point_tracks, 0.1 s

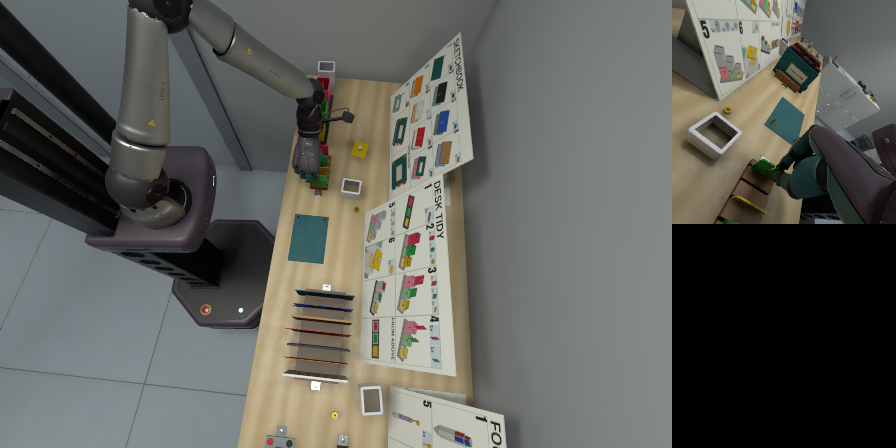R -64 -145 928, -1 36 93, -10 93 -36, 0, tips 15 38 124, 17 51 125, 7 44 72, -10 40 64, -21 40 58. Base. Camera 881, 1 -36 -93
0: (311.3, 151.9, 0.816)
1: (314.2, 172.0, 0.931)
2: (313.3, 177.8, 0.924)
3: (0.015, 0.038, 0.124)
4: (0.017, 0.051, 0.125)
5: (0.007, 0.044, 0.072)
6: (-0.010, 0.040, 0.064)
7: (-0.021, 0.040, 0.058)
base: (0.000, 0.000, 0.000)

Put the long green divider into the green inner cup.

0: (311.4, 148.2, 0.801)
1: (314.2, 169.1, 0.916)
2: (313.4, 175.0, 0.909)
3: (0.016, 0.049, 0.121)
4: (0.018, 0.047, 0.124)
5: (0.007, 0.044, 0.069)
6: (-0.010, 0.040, 0.061)
7: (-0.020, 0.040, 0.056)
